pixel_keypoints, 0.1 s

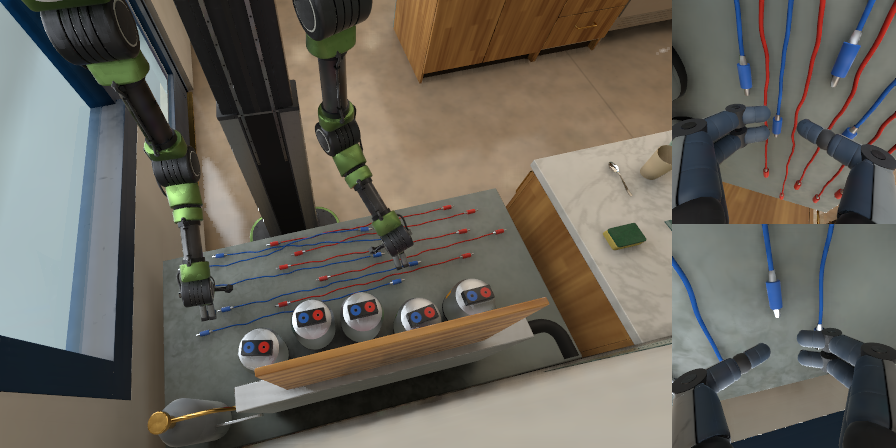R -413 276 1219, -10 65 76, 23 75 -61, 26, tips 0 -22 130, 12 21 130, -12 21 130. L 214 118 1277, 26 56 79, -24 -75 61, 26, tips 0 22 129, 12 -21 131, -12 -21 131. Base. Camera 1250, -3 -46 -89

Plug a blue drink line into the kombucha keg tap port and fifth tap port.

R368596500374612502375635497t500500500i500500500m500500500 L556522500559544498563556503t500501500i500500500m500500500 B527485500
